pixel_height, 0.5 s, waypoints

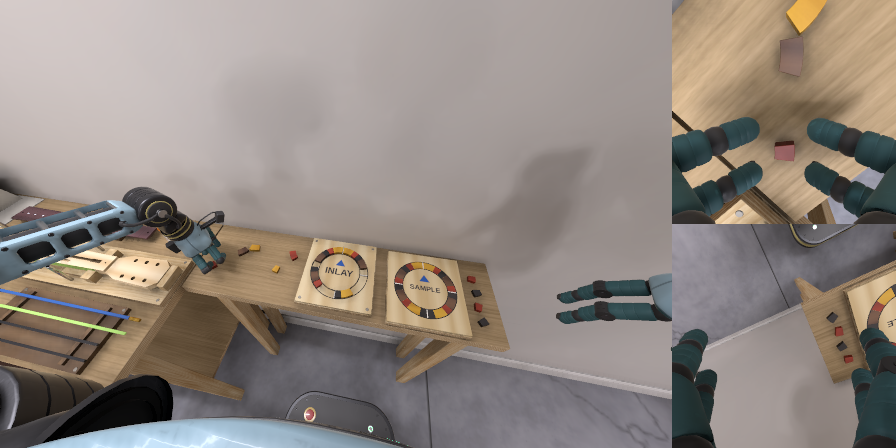R 408 339 96, 0 100 0, -82 0 57, 112, tips 19 -66 131, 19 66 131, -19 66 131, -19 -66 131. L -326 520 343, 16 98 12, 59 0 -81, 29, tips 18 22 109, 19 -23 109, -19 -23 109, -19 23 109. Base. Camera 547, 0 75 67, 100 0 0

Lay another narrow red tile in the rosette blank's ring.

R623332208t500500500i500500500r500500500 L218256023500500500497t500497500i500503500m500503500r500497500 B501500500
